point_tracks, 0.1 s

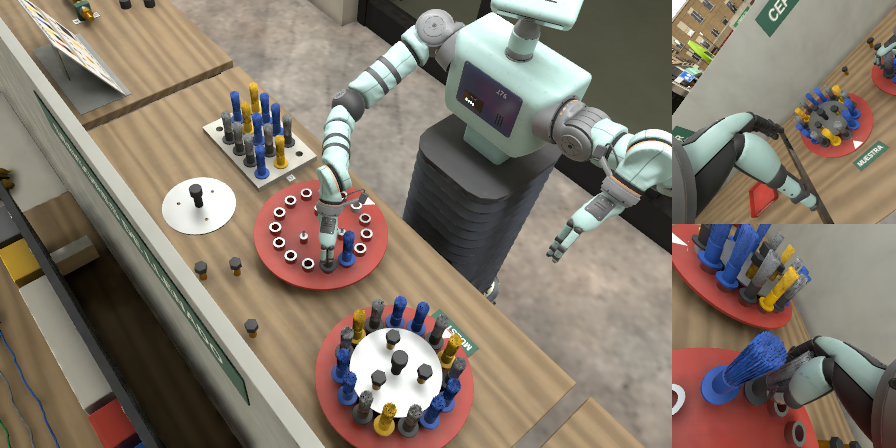R -19 75 1398, -4 59 80, -19 78 -59, 18, tips 13 23 104, 21 54 106, 5 54 104. L 436 31 1036, -5 59 80, 78 -48 40, 81, tips 13 10 103, 18 -89 104, 3 -90 105. Base. Camera 1291, 4 -59 -80
0: (329.3, 224.3, 1.302)
1: (329.1, 246.4, 1.410)
2: (326.1, 258.8, 1.387)
3: (0.013, 0.023, 0.104)
4: (0.021, 0.054, 0.106)
5: (0.005, 0.054, 0.104)
10: (595.6, 199.4, 0.939)
11: (584.4, 226.7, 1.056)
12: (551.7, 253.5, 1.015)
13: (0.013, 0.010, 0.103)
14: (0.018, -0.089, 0.104)
15: (0.003, -0.090, 0.105)
base: (0.000, 0.000, 0.000)

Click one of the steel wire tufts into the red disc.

0: (329.6, 222.5, 1.297)
1: (329.4, 244.3, 1.405)
2: (326.2, 257.5, 1.381)
3: (0.013, 0.022, 0.104)
4: (0.020, 0.056, 0.106)
5: (0.005, 0.055, 0.105)
10: (595.6, 199.5, 0.940)
11: (584.4, 226.7, 1.056)
12: (551.7, 253.5, 1.016)
